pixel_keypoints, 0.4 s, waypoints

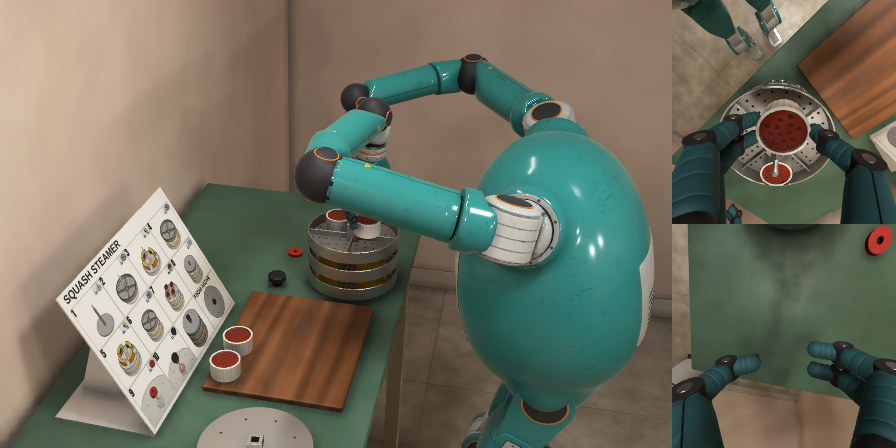R 40 -86 2176, -3 87 49, -100 2 -10, 45, tips 0 -32 130, 12 31 131, -12 31 131. L 66 -11 1874, -3 87 49, -83 25 -50, 50, tips 0 34 146, 12 -33 147, -12 -33 147. Base. Camera 1097, 2 -87 -49

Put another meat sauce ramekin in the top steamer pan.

R517379500529446500500447500t500500500i500499501m500500501 L536423507523504509545494505t500487497i500511498m500512498 B500500500
